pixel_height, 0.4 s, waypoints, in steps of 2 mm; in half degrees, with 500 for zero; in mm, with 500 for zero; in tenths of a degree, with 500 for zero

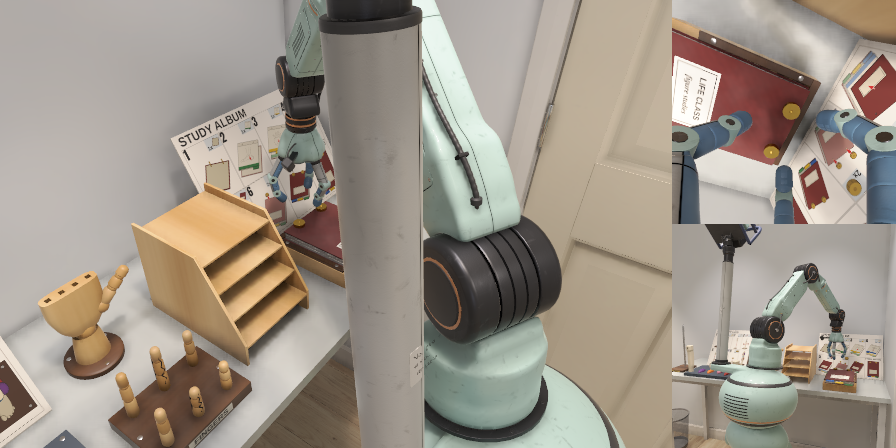R -63 577 909, 0 100 0, -74 0 68, 66, tips 0 -41 146, 36 20 146, -35 20 146. Base. Camera 1482, 1 59 81, 100 -1 0

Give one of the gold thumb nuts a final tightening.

R323169489499500500501t500500500i500500500m500499500
